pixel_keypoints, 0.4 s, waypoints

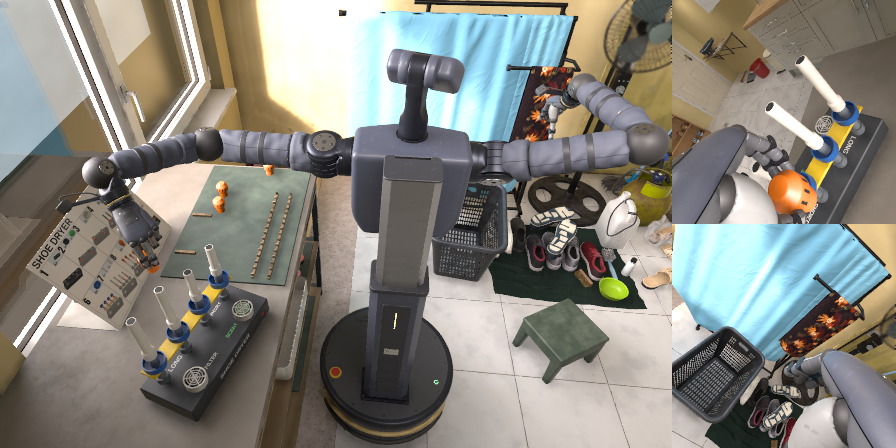R 691 -318 1482, 1 72 70, 11 -69 71, 96, tips 15 -12 123, 21 106 124, 4 106 125, -13 107 122, -28 104 102. L -458 81 1096, 11 71 69, -64 -49 60, 34, tips 16 -23 124, 24 -72 125, 7 -72 125, -10 -43 56, -22 -42 51. Base. Camera 1113, -1 -72 -70

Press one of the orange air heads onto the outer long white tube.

R721303500 L266531334287581346290601348t501481495i499510498m500510497r500500500l501501501 B500500500
